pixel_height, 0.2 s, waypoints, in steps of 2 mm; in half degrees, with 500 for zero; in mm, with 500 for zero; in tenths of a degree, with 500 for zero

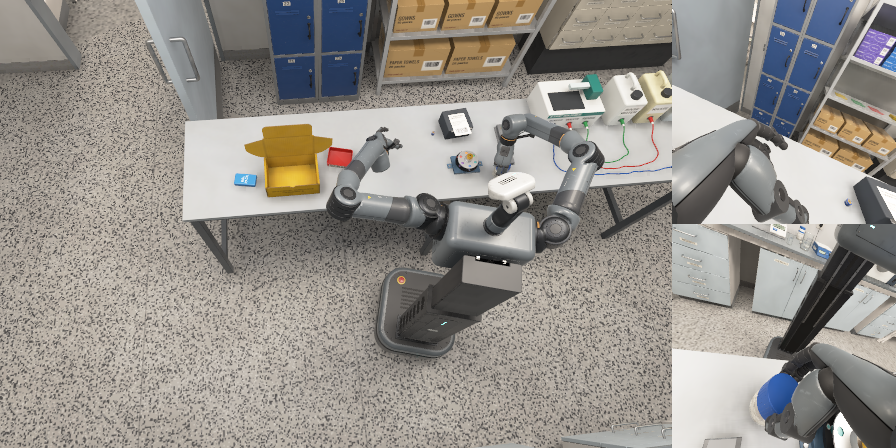R 790 1656 960, 26 95 14, -34 23 -91, 49, tips 17 14 124, 27 80 125, 6 79 125, -14 43 56. L 282 1540 1011, 67 59 44, 61 -11 -78, 53, tips 17 1 123, 28 -93 125, 6 -44 75, -13 -40 67. Base. Camera 2639, 3 93 38, 100 -3 0

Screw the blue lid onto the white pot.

R501167483500500500486t503533492i498481497m500484496r500500500 L391138550500500500499t500500500i500500500m500500499r500500500 B500500500
